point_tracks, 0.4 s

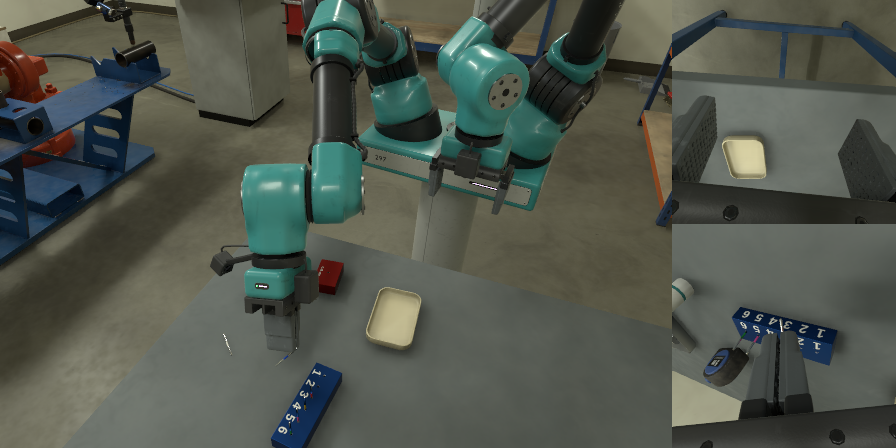R -70 152 614, 3 99 15, 33 -15 93, 1. L 214 -50 765, 0 78 62, 88 30 -38, 94. Camera 574, 0 -78 -62
0: (277.7, 249.4, 0.596)
1: (278.5, 341.6, 0.604)
2: (285.4, 335.6, 0.624)
10: (479.2, 125.6, 0.690)
11: (500.5, 202.2, 0.743)
12: (432.2, 183.3, 0.786)

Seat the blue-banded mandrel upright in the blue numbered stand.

0: (266.9, 260.1, 0.603)
1: (292.9, 350.2, 0.599)
2: (305.3, 343.3, 0.611)
10: (479.2, 125.7, 0.690)
11: (500.5, 202.3, 0.743)
12: (432.2, 183.3, 0.786)
